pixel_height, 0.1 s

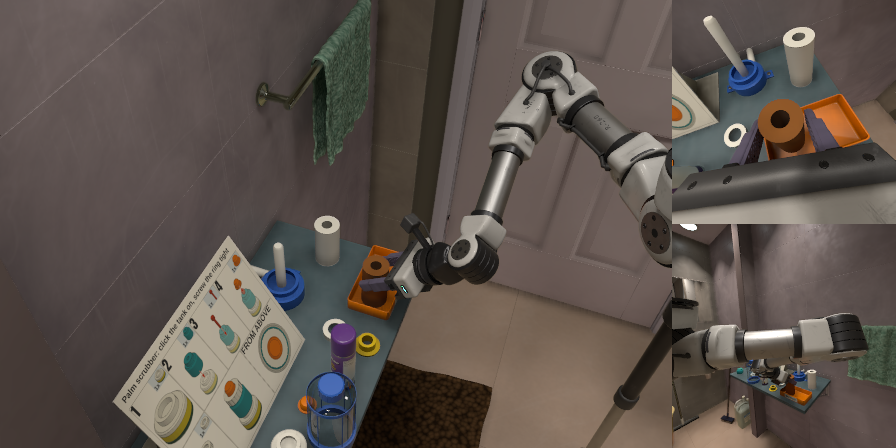R 72 960 800, -67 63 39, 50 0 86, 55. Camera 1037, 0 72 70, 100 0 0

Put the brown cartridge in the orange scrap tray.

R374272076500500500510
